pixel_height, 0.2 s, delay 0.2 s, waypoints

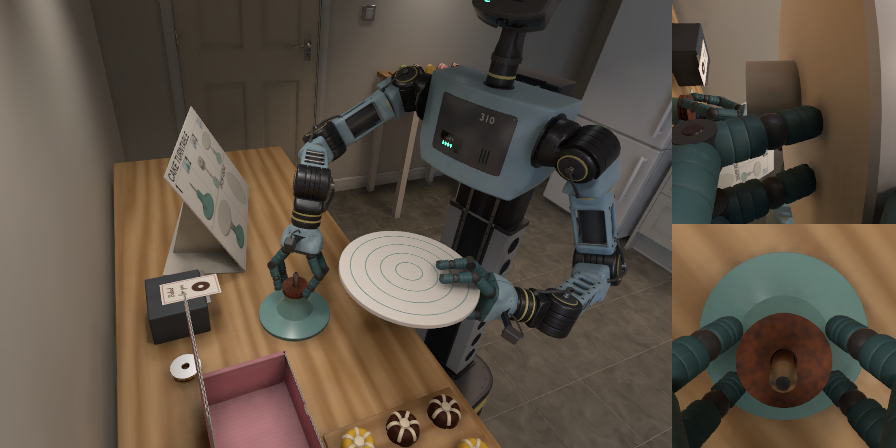R -38 612 659, -10 94 -32, -96 0 29, 44, tips 19 -30 131, 19 31 131, -19 31 131, -19 -31 131. L 216 488 542, -99 -16 6, 16 -99 -1, 6, tips 19 33 131, 19 11 113, -19 11 113, -19 32 131. Base. Camera 696, 4 56 82, 100 -8 0

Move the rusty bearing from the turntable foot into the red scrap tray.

R295284084500500500477t500515497i500479495m500479495r500521495 L437285209500500501494t500499500i500508492m500508492r500496499 B500500501
